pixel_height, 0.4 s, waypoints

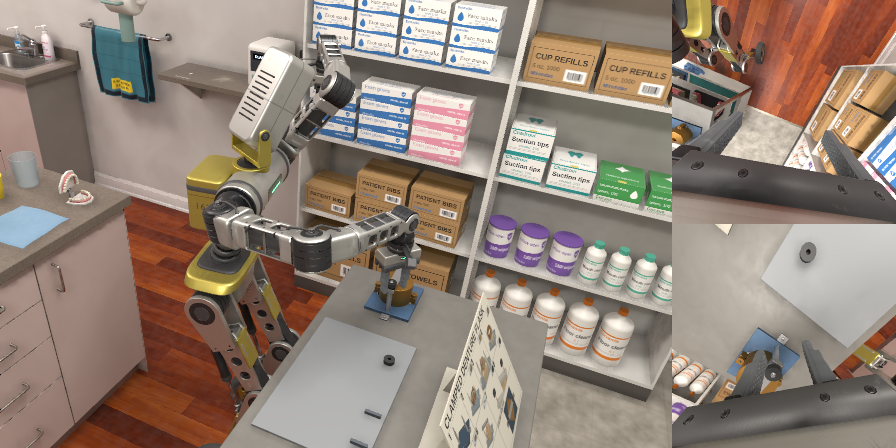R 218 905 1190, 0 100 1, -89 1 -45, 50. L 2 650 1844, 0 100 0, 22 0 97, 110. Base. Camera 1052, 4 52 85, 100 -7 0

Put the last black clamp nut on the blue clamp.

R393315132499451500500 L323105402 B500500500
